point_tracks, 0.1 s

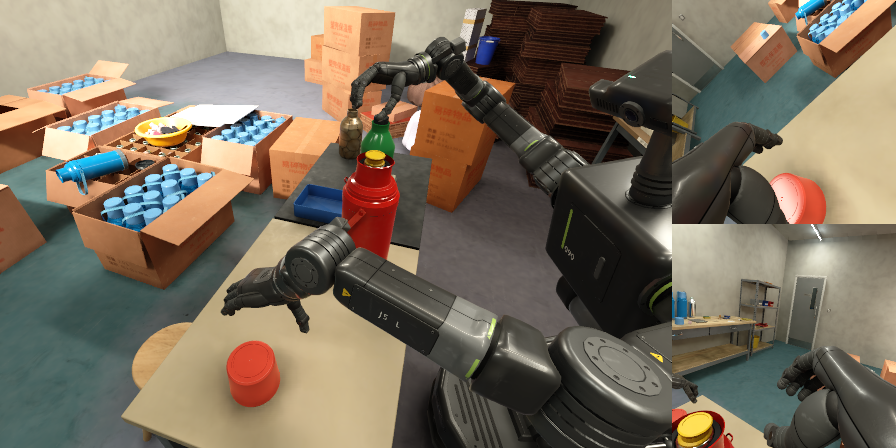R 75 -252 704, -45 90 -1, -86 -43 -27, 40, tips 14 19 125, 21 74 125, 4 74 126, -12 75 121, -27 77 109. L -114 159 572, -4 79 62, 91 28 -31, 96, tips 15 18 119, 21 -108 123, 3 -112 122, -13 -113 118, -28 -110 98. Camera 634, 4 -79 -62
0: (393.8, 58.3, 0.706)
1: (380.7, 114.5, 0.712)
2: (357.7, 99.9, 0.696)
3: (0.014, 0.019, 0.125)
4: (0.021, 0.074, 0.125)
5: (0.004, 0.074, 0.126)
6: (-0.012, 0.075, 0.121)
7: (-0.027, 0.077, 0.109)
10: (263.9, 265.1, 0.497)
11: (299.4, 325.4, 0.554)
12: (243.7, 301.3, 0.589)
13: (0.015, 0.018, 0.119)
14: (0.021, -0.108, 0.123)
15: (0.003, -0.112, 0.122)
16: (-0.013, -0.113, 0.118)
17: (-0.028, -0.110, 0.098)

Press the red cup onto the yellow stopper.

0: (393.6, 58.4, 0.706)
1: (380.5, 114.5, 0.712)
2: (357.7, 100.1, 0.696)
3: (0.015, 0.019, 0.124)
5: (0.005, 0.074, 0.126)
6: (-0.013, 0.074, 0.122)
7: (-0.027, 0.076, 0.109)
10: (247.6, 293.3, 0.495)
11: (284.2, 351.5, 0.551)
12: (229.5, 325.1, 0.587)
14: (0.021, -0.112, 0.120)
15: (0.004, -0.112, 0.122)
